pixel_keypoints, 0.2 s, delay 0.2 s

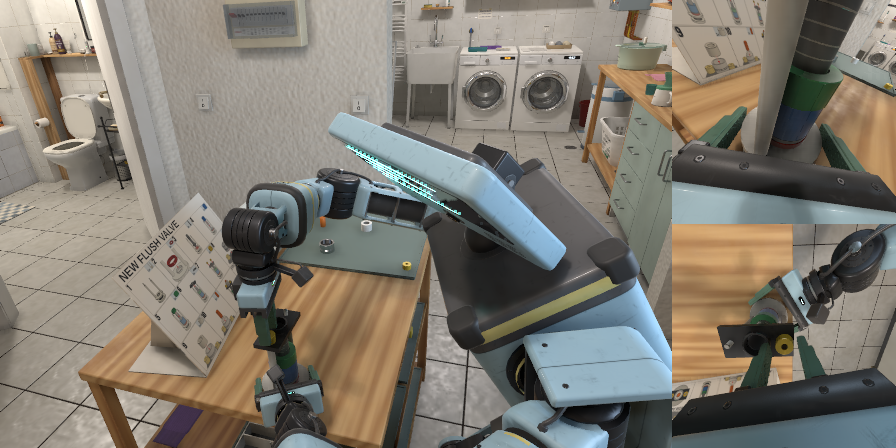R -125 195 815, 6 89 46, -10 46 -88, 36. L -105 322 929, -22 -14 97, 96 -18 20, 99. Base. Camera 1553, -6 -88 -47

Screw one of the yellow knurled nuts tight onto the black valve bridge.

R422579501424648495440671508 L456776503475722501424740504 B500500500
